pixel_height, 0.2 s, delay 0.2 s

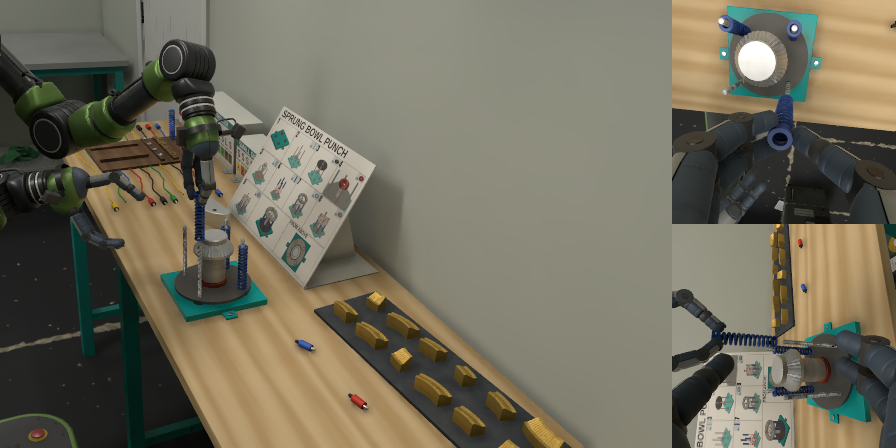R -335 586 1147, 93 35 -14, -38 88 -29, 80, tips 0 -49 145, 12 48 146, -12 48 146. L -204 536 1170, -2 100 4, 49 5 -87, 9, tips 0 13 144, 12 -13 146, -12 -12 146. Base. Camera 783, 4 44 90, 100 -9 0

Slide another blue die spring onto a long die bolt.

R125218197500500500501t500500500i500500500m500500500 L199199235505500493491t500486494i500512495m500510496 B500500500
